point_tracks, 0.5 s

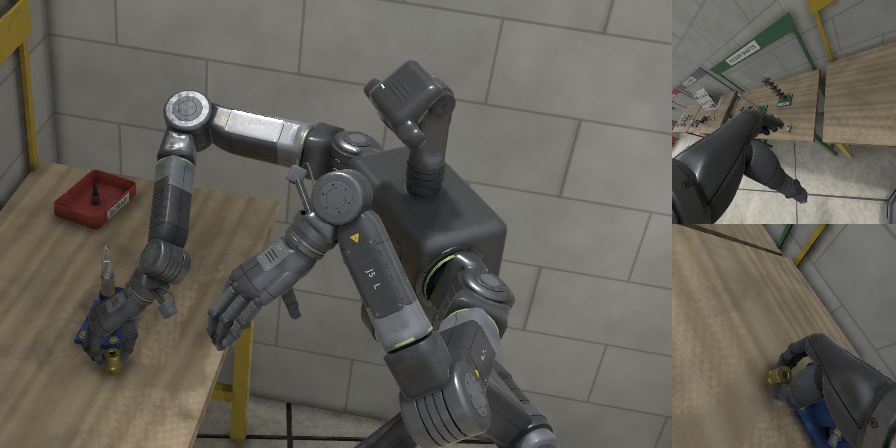R -418 248 1905, -9 81 58, -93 14 -34, 22, tips 15 28 124, 24 65 125, 7 65 125, -10 40 62, -21 39 56. L -110 133 1389, -9 81 59, 90 -19 40, 96, tips 15 12 123, 21 -106 124, 4 -106 125, -13 -107 122, -28 -104 102. Base. Camera 1381, 10 -81 -58
0: (109.5, 306.9, 1.835)
1: (123.0, 353.6, 1.912)
2: (100.4, 357.7, 1.898)
3: (0.015, 0.028, 0.124)
4: (0.024, 0.065, 0.125)
5: (0.007, 0.065, 0.125)
6: (-0.010, 0.040, 0.062)
7: (-0.021, 0.039, 0.056)
10: (259.0, 250.7, 1.319)
11: (293.5, 310.7, 1.412)
12: (214.5, 329.7, 1.366)
13: (0.015, 0.012, 0.123)
14: (0.021, -0.106, 0.124)
15: (0.004, -0.106, 0.125)
16: (-0.013, -0.107, 0.122)
17: (-0.028, -0.104, 0.102)
base: (0.000, 0.000, 0.000)

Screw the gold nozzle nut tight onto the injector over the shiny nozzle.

0: (108.0, 281.0, 1.817)
1: (117.8, 329.6, 1.892)
2: (103.1, 332.5, 1.882)
3: (0.016, 0.041, 0.120)
4: (0.023, 0.058, 0.123)
5: (0.006, 0.058, 0.123)
6: (-0.009, 0.041, 0.057)
7: (-0.021, 0.040, 0.053)
10: (258.8, 250.7, 1.319)
11: (293.3, 310.7, 1.412)
12: (214.3, 329.7, 1.366)
